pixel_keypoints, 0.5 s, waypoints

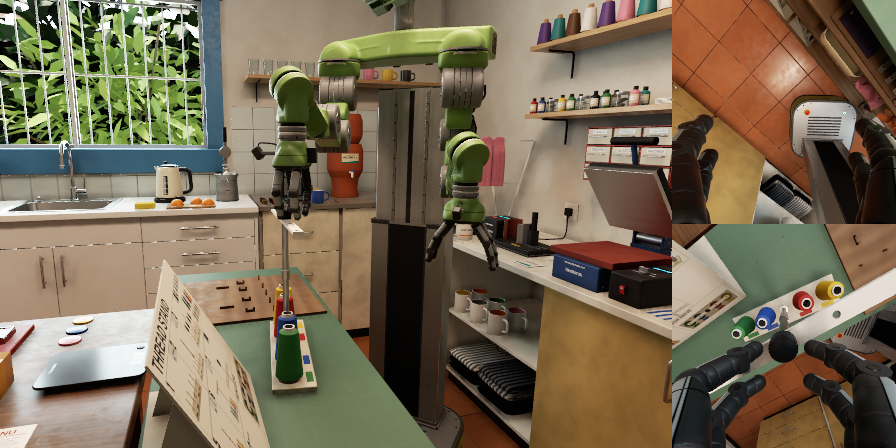R -92 -28 966, -1 98 18, 23 -17 96, 37, tips 19 -27 147, 18 27 147, -18 27 147, -18 -26 147. L 299 84 1073, -1 98 18, -88 -9 47, 126, tips 18 74 147, 18 -74 147, -18 -74 147, -18 74 147. Base. Camera 484, 1 -98 -18

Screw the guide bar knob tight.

R454395517464480524446475511i500500500m500500500r500500500 L626477500 B500500500
